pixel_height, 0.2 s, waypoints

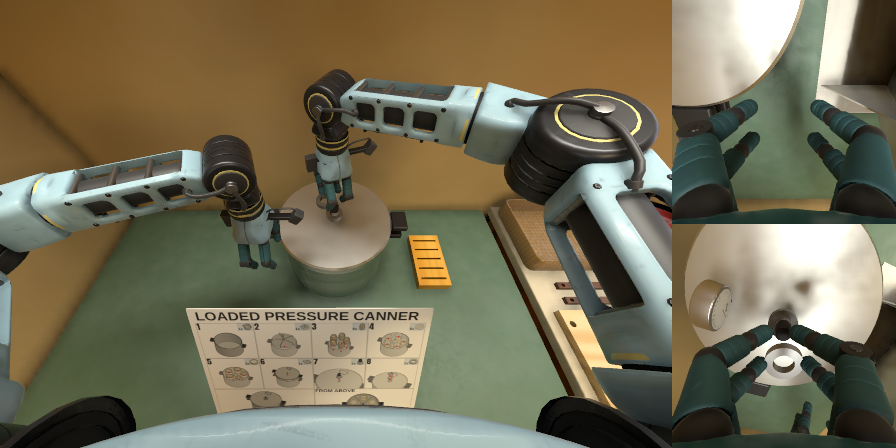R -6 410 387, 0 100 0, 35 0 -94, 14, tips 19 -18 129, 19 13 128, -19 25 131, -19 -25 131. L -147 445 266, 0 100 0, -1 0 -100, 48, tips 19 32 131, 19 -32 131, -19 -33 131, -19 33 131. Base. Head 0 53. Camera 683, 0 80 60, 100 0 0

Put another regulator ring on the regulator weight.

R339195268500500500499t500500500i500499499m500487497r500513497 L265249238500500500499t500500500i500500500m500500500r500500500 E499500
